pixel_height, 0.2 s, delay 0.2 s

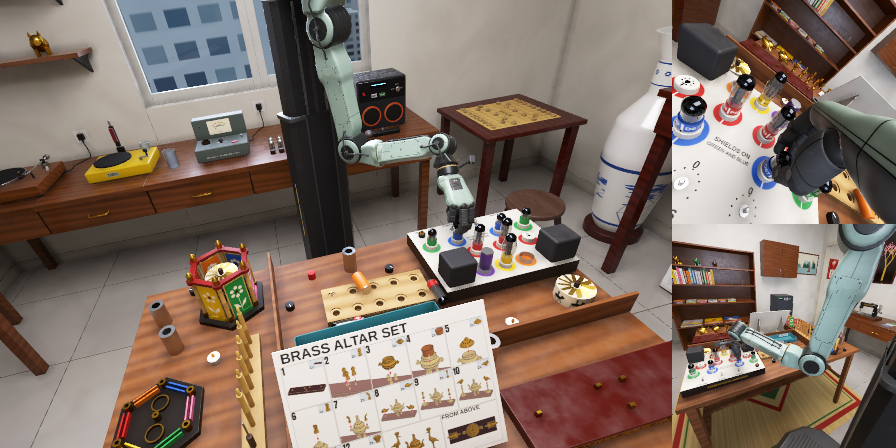R 324 699 953, -2 100 -7, 14 -7 -99, 17, tips 19 39 148, 31 74 150, 8 77 149, -13 51 67. Base. Camera 818, -6 56 82, 99 10 0

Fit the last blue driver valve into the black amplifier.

R458225117500500500502t500499500i500501500m500501500r500499501 B500500500
